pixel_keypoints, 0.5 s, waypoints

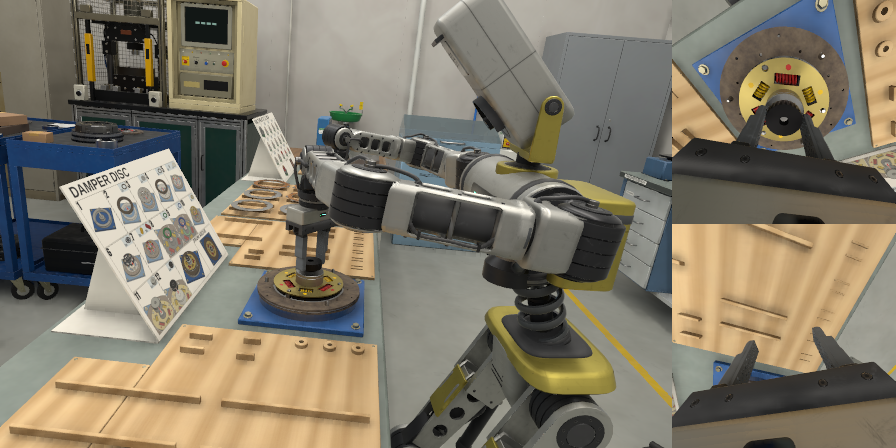R -13 -19 1236, -8 95 30, 89 -6 44, 77. L -52 77 973, -8 95 30, -66 18 -73, 47. Base. Camera 457, 8 -95 -30

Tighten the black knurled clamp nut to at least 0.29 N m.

R498421500 L478471500474564487475544512
